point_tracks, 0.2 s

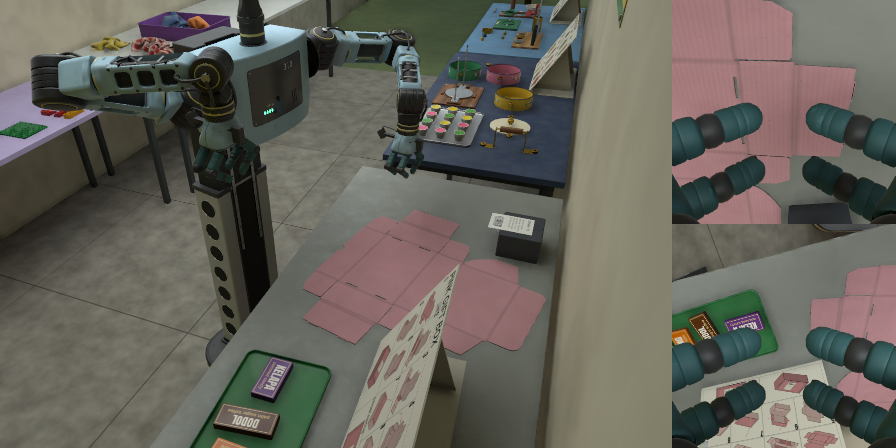R -211 -89 1068, 3 82 57, 58 -48 66, 22, tips 19 -19 109, 19 19 109, -19 19 109, -19 -19 109. L 192 -135 1532, -2 86 50, 58 -40 71, 22, tips 19 19 109, 19 -19 109, -19 -19 109, -19 19 109. Base. Camera 919, -3 -82 -57
0: (219.7, 122.1, 0.999)
1: (221.2, 182.6, 1.054)
2: (236.2, 173.7, 1.081)
3: (0.019, -0.019, 0.109)
4: (0.019, 0.019, 0.109)
5: (-0.019, 0.019, 0.109)
6: (-0.019, -0.019, 0.109)
10: (405.9, 136.0, 1.472)
11: (405.7, 173.3, 1.547)
12: (398.5, 178.2, 1.518)
13: (0.019, 0.019, 0.109)
14: (0.019, -0.019, 0.109)
15: (-0.019, -0.019, 0.109)
16: (-0.019, 0.019, 0.109)
base: (0.000, 0.000, 0.000)

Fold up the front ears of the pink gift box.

0: (223.8, 136.8, 1.001)
1: (227.6, 195.6, 1.060)
2: (242.9, 185.7, 1.085)
4: (0.019, 0.019, 0.108)
5: (-0.019, 0.019, 0.108)
6: (-0.019, -0.019, 0.108)
10: (406.0, 136.0, 1.472)
11: (405.7, 173.4, 1.547)
12: (398.5, 178.2, 1.517)
